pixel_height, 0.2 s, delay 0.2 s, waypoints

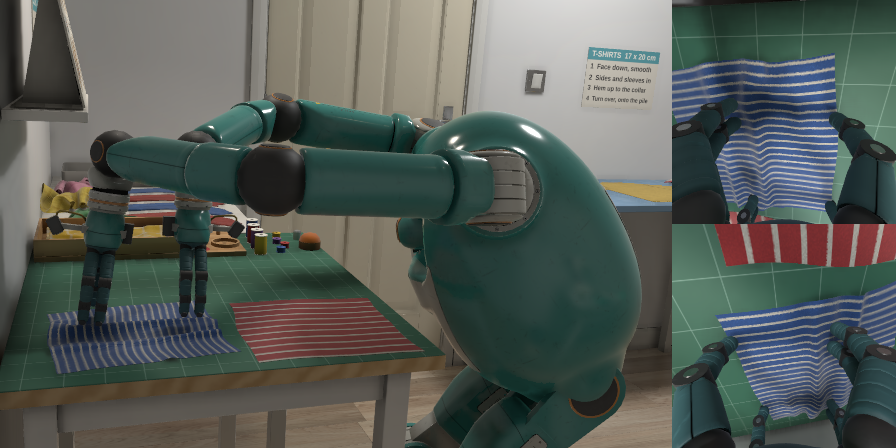R -217 384 1096, -1 99 -13, 29 -13 -95, 102, tips 0 -61 146, 12 58 147, -12 57 146. L -350 382 1036, -11 98 -15, -28 12 95, 101, tips 0 60 145, 12 -58 147, -12 -57 146. Base. Camera 412, 1 22 98, 100 -6 0

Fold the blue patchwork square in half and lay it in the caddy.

R188294036502498501472t500511500i500482500m500480500 L093301038503498502473t500490500i500519500m500519500 B500500500
